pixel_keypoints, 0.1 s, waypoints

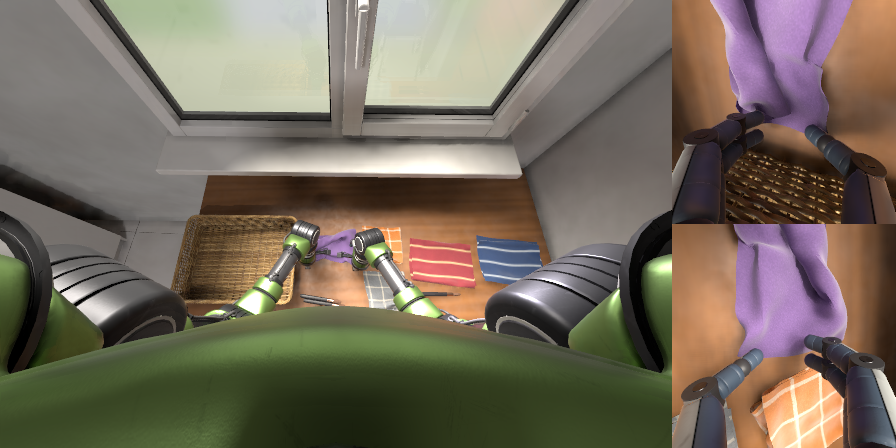R 72 116 1014, -13 -4 99, 6 -100 -3, 44, tips 0 -32 145, 12 30 147, -12 30 146. L -109 112 1018, -5 5 100, -2 100 -5, 44, tips 0 32 145, 12 -30 147, -12 -30 147. Base. Head 0 69. Camera 1016, 0 -36 -93

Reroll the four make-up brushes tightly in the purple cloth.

R523549502516555502517528501t500496501i500500500m500500500 L470536508472554500472526511t500504501i500500500m500500500 B500500500 E497499
